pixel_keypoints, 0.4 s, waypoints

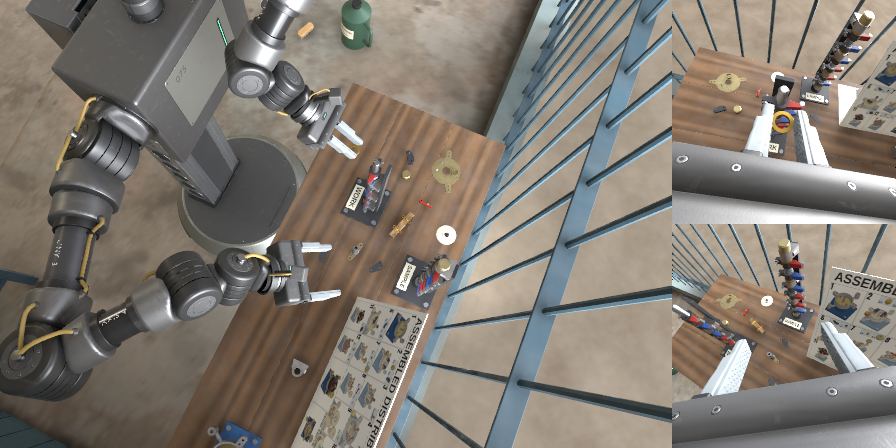R -15 91 891, 75 2 66, 20 95 -25, 80. L 37 -167 992, 70 47 54, -42 88 -22, 24. Base. Camera 2016, 0 -25 -97

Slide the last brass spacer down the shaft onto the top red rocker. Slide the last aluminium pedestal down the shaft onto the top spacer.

R440573500487531500497605500 L486342502522402502529381501 B500500500
